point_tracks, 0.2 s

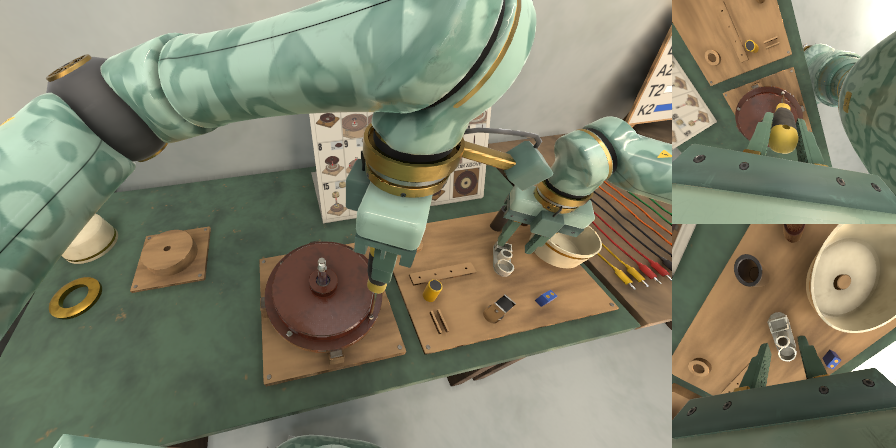R 351 36 532, 0 64 77, 92 30 -25, 39. L 57 37 307, 2 65 76, -35 71 -61, 31. Base. Head 6 50. Camera 496, 0 -64 -77
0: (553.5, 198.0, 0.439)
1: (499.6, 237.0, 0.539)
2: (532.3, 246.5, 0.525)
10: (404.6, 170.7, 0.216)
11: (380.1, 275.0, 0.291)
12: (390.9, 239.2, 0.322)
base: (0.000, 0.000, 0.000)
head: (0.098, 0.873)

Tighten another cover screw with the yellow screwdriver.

0: (553.4, 198.1, 0.440)
1: (499.5, 237.0, 0.539)
2: (532.2, 246.5, 0.525)
10: (404.4, 170.3, 0.215)
11: (390.6, 271.1, 0.294)
12: (381.7, 240.2, 0.320)
head: (0.100, 0.874)
